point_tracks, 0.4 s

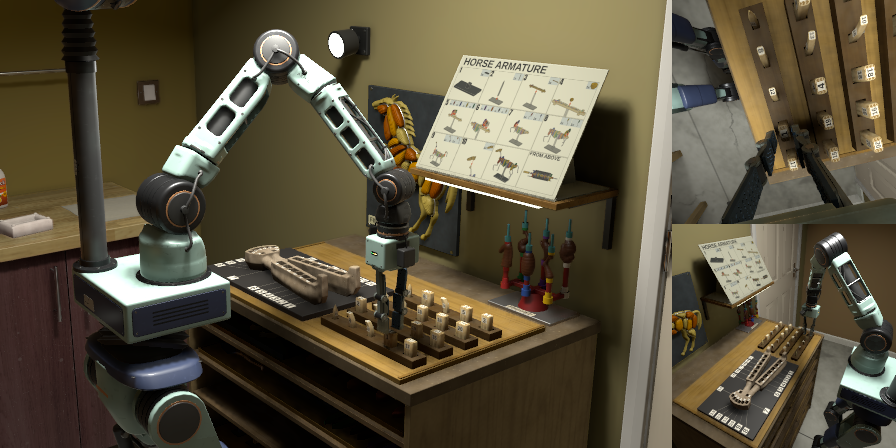R 112 197 1811, -1 96 27, 78 -16 60, 28. Base. Camera 767, 1 -96 -27
0: (391.1, 263.6, 1.778)
1: (380.9, 322.0, 1.796)
2: (398.2, 316.7, 1.825)
base: (0.000, 0.000, 0.000)

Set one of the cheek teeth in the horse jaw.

0: (391.3, 276.2, 1.785)
1: (381.1, 334.2, 1.803)
2: (398.3, 328.8, 1.831)
